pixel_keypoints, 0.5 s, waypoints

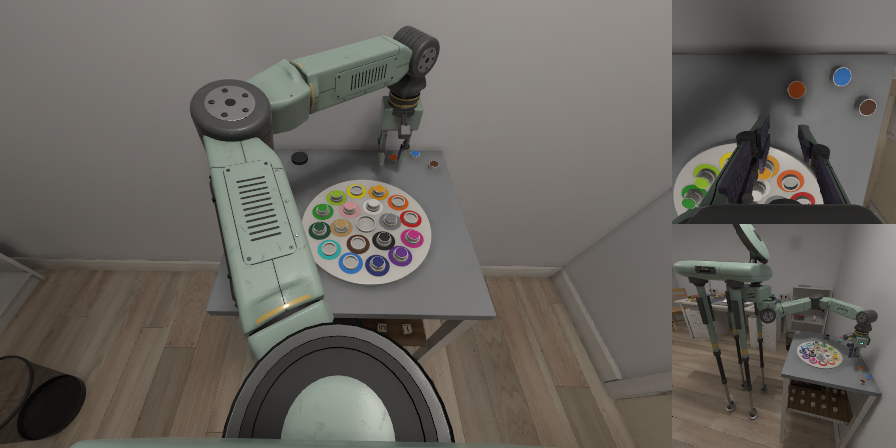R 143 -178 710, 0 56 83, 100 2 -2, 36. Base. Head 1 53. Camera 1324, 0 -60 -80

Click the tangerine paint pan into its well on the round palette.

R568324558548383553569383553 B500500500 E499500
